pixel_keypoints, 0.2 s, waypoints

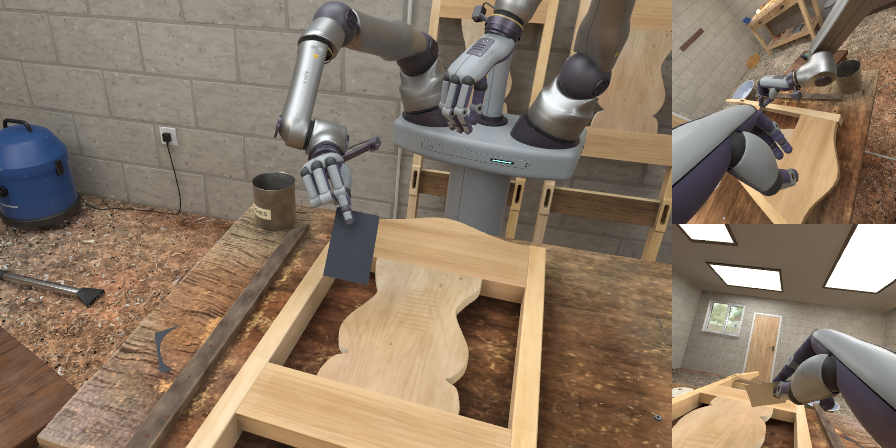R 15 -9 860, 26 88 -39, -35 -29 -89, 0, tips 15 44 138, 23 55 138, 6 34 85, -11 28 70. L 234 -190 996, 7 84 53, 82 -36 45, 24, tips 16 -31 137, 24 -71 138, 5 -72 138, -14 -73 134. Camera 1335, 1 -86 -51

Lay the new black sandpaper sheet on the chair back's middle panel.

R514411461536513460533507459t503522492i498483492m500499496r500500500 L664241475666336481649348474t500500500i500500500m500500500r500500500
